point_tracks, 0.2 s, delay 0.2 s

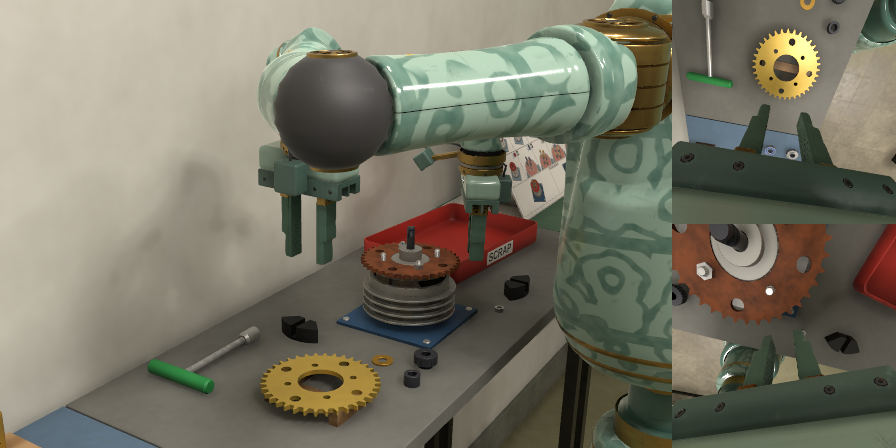R 210 37 1304, -1 95 32, 7 -32 94, 23. L -32 29 1015, -1 95 32, 83 19 -53, 34. Base. Camera 1402, 0 -95 -32
0: (479.6, 170.6, 1.266)
1: (475.7, 252.8, 1.284)
2: (473.4, 242.8, 1.324)
10: (307.5, 147.9, 0.977)
11: (326.6, 252.5, 1.001)
12: (289.5, 243.2, 1.030)
base: (0.000, 0.000, 0.000)

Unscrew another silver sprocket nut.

0: (428.8, 131.8, 1.207)
1: (419.0, 217.9, 1.227)
2: (432.0, 210.1, 1.262)
10: (307.5, 147.9, 0.976)
11: (326.6, 252.6, 1.001)
12: (289.5, 243.3, 1.029)
